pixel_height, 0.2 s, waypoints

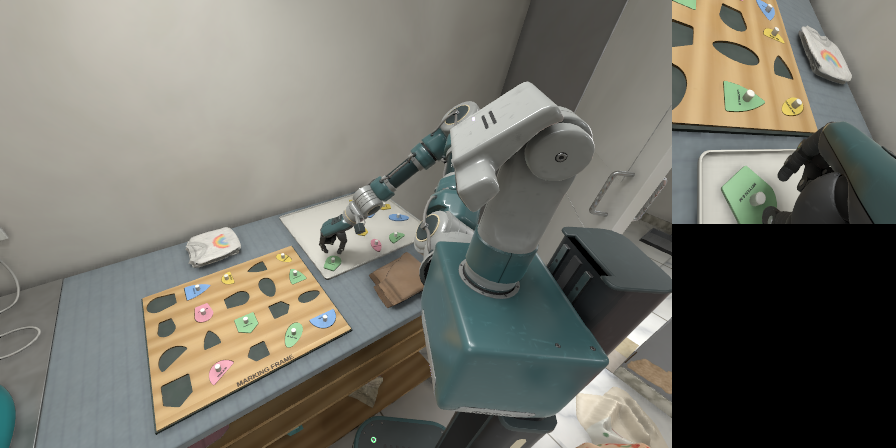R -1 676 759, 2 100 2, -100 1 10, 15, tips 15 26 125, 15 68 125, 6 44 74, -10 41 66, -22 39 59. Base. Camera 735, 1 60 80, 100 -2 0

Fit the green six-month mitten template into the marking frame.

R332252049500500501495t500502500i500499500m500500501r500500501l501500500 B500500500
